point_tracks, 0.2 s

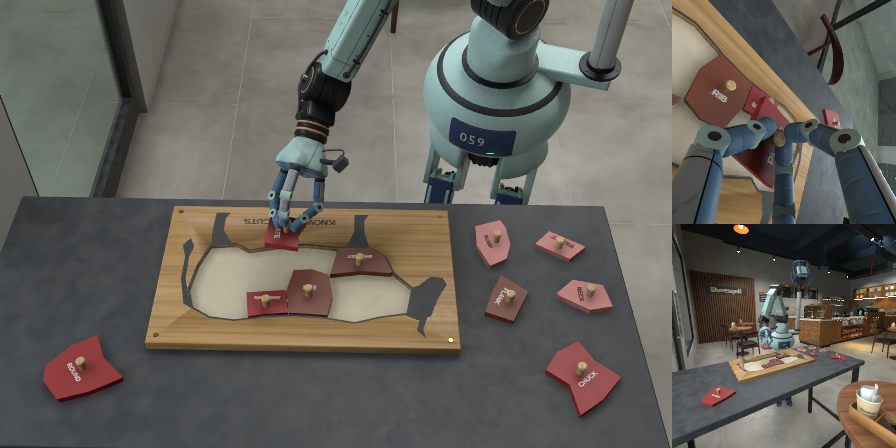R -88 -5 1432, -27 96 -10, -91 -29 -30, 11, tips 0 -17 147, 8 4 143, -12 7 146. Base. Camera 1194, 0 -67 -74
0: (304.0, 155.4, 1.444)
1: (293.2, 222.6, 1.436)
2: (276.9, 217.5, 1.427)
3: (0.000, -0.017, 0.147)
4: (0.008, 0.004, 0.143)
5: (-0.012, 0.007, 0.146)
base: (0.000, 0.000, 0.000)

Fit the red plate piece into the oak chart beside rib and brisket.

0: (303.7, 155.4, 1.444)
1: (290.1, 221.7, 1.435)
2: (279.6, 218.4, 1.429)
3: (0.000, -0.010, 0.144)
4: (0.008, 0.005, 0.143)
5: (-0.008, -0.001, 0.143)
base: (-0.010, 0.022, 0.000)
